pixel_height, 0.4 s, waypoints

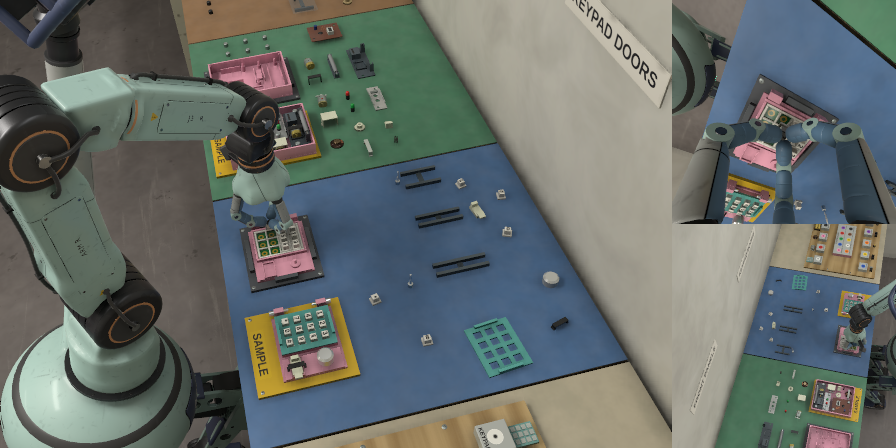R -173 891 815, 0 100 1, 97 0 22, 7, tips 0 -11 133, 10 5 133, -11 6 133. Base. Camera 936, -5 74 67, 100 6 0

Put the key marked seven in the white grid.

R269225037500500500493t500505496i492496494m508496494 B500500500
